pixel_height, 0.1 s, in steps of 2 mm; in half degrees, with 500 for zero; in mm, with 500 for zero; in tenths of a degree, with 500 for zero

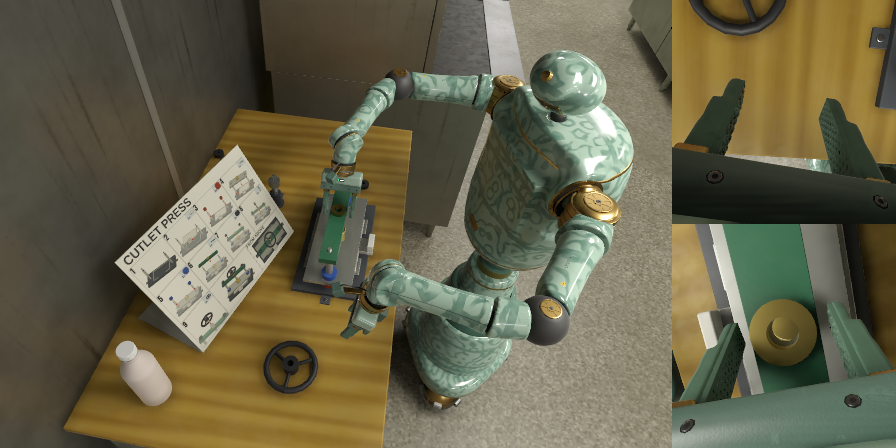R 35 945 866, -6 93 -37, -99 0 17, 64. L 60 932 505, -33 94 9, 28 1 96, 58. Base. Camera 2051, 2 76 65, 100 -3 0

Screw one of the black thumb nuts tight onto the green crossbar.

R338207560 L349320560 B500500500
